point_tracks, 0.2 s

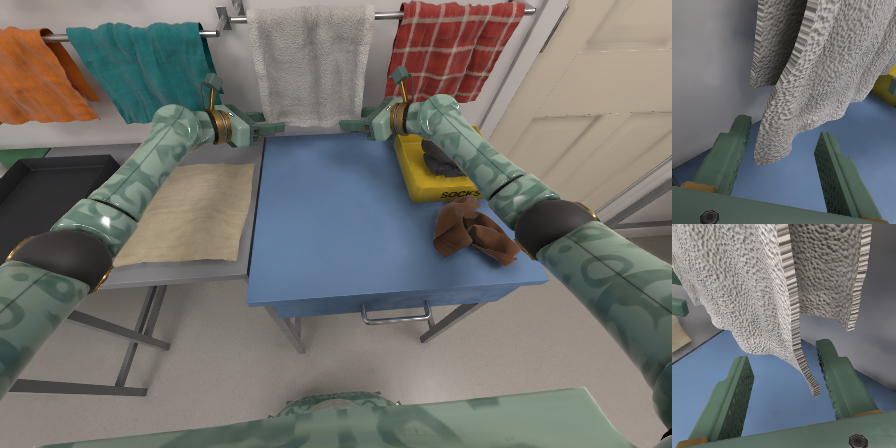R 37 -260 632, -79 -24 57, 55 -69 48, 49. L -155 -250 627, 69 -33 65, 68 60 -42, 49. Base. Head -5 55. Camera 1282, 0 -57 -82
0: (394.7, 117.8, 0.564)
1: (342.5, 124.7, 0.616)
2: (357.1, 111.0, 0.649)
10: (224.1, 125.2, 0.550)
11: (279.9, 127.3, 0.613)
12: (263.5, 114.9, 0.642)
base: (0.000, 0.000, 0.000)
head: (-0.087, 0.961)

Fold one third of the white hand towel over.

0: (394.7, 117.8, 0.564)
1: (346.1, 121.3, 0.623)
2: (353.7, 114.2, 0.641)
10: (224.1, 125.1, 0.550)
11: (275.1, 123.5, 0.621)
12: (267.9, 118.2, 0.634)
